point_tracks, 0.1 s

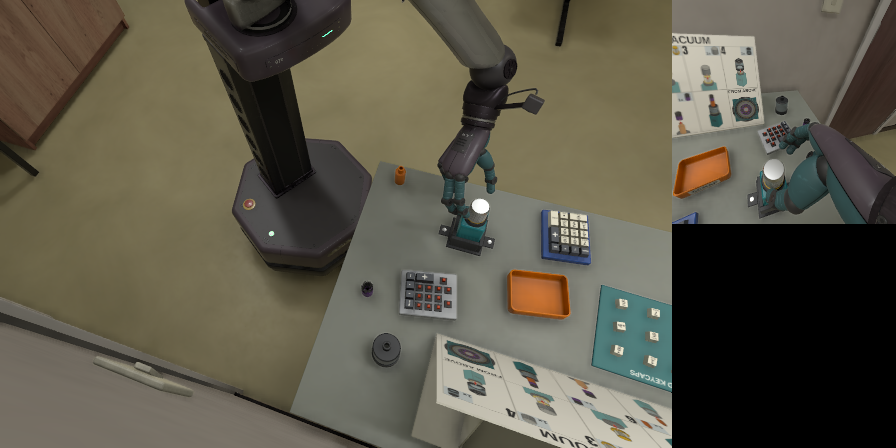R 267 -47 825, 39 72 57, -79 58 -20, 60, tips 14 10 124, 24 85 126, 6 84 126, -10 40 64, -22 40 58. Base. Camera 891, -7 -44 -89
0: (461.0, 146.1, 0.757)
1: (490.2, 186.2, 0.833)
2: (459.9, 210.2, 0.817)
3: (0.014, 0.010, 0.124)
4: (0.024, 0.085, 0.126)
5: (0.006, 0.084, 0.126)
6: (-0.010, 0.040, 0.064)
7: (-0.022, 0.040, 0.058)
base: (0.000, 0.000, 0.000)

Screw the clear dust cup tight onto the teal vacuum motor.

0: (464.8, 158.3, 0.728)
1: (496.1, 192.6, 0.810)
2: (467.0, 224.2, 0.788)
3: (0.015, 0.005, 0.124)
4: (0.024, 0.088, 0.126)
5: (0.006, 0.088, 0.125)
6: (-0.010, 0.040, 0.065)
7: (-0.022, 0.040, 0.059)
